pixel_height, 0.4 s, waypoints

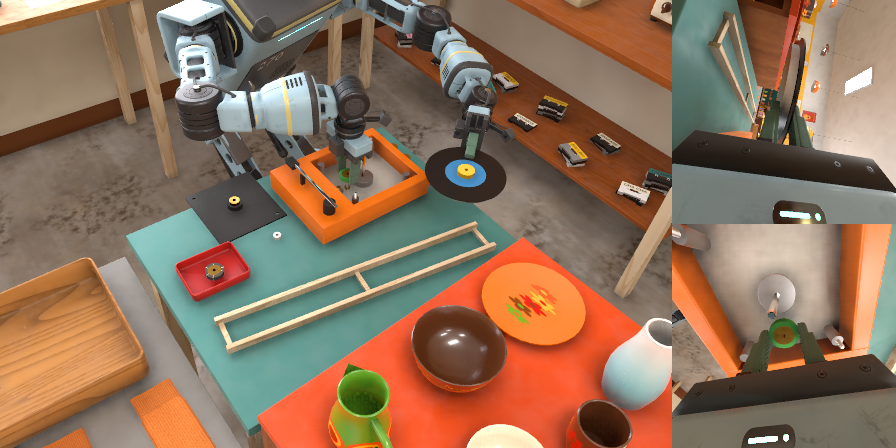R 51 965 1096, 1 100 0, 57 -1 -82, 38. L 320 898 1079, -27 1 -96, 1 -100 -1, 13. Camera 1030, 2 72 69, 100 -3 0

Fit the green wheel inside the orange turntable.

R346174058501501500463 L468156134499500500487
